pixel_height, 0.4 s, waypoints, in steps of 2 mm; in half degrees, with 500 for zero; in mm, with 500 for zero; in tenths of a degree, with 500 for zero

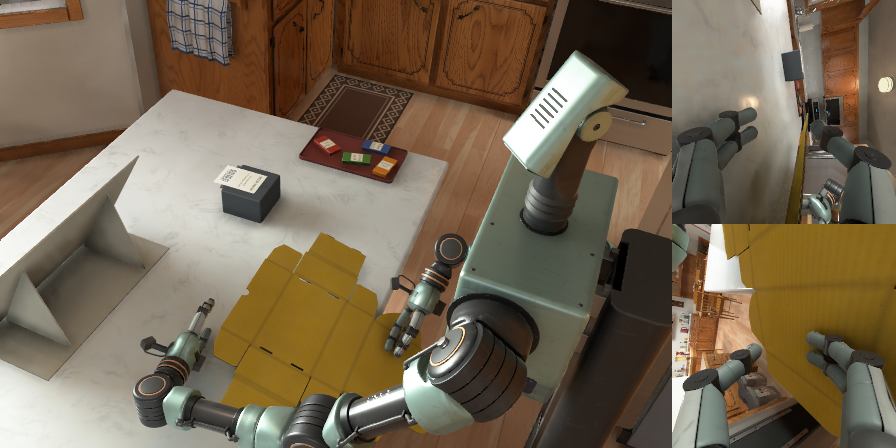R 179 1133 864, -47 59 -66, -4 73 68, 49, tips 0 -34 146, 12 32 147, -12 33 146. L -221 1084 888, 22 19 96, 27 -95 13, 59, tips 0 39 145, 12 -38 146, -12 -37 146. Base. Camera 2073, 3 67 74, 100 -4 0

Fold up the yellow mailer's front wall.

R396347470500500500501t500500500i500501500m500501500 L210319495500501500501t500500500i500500500m500500500 B500500500
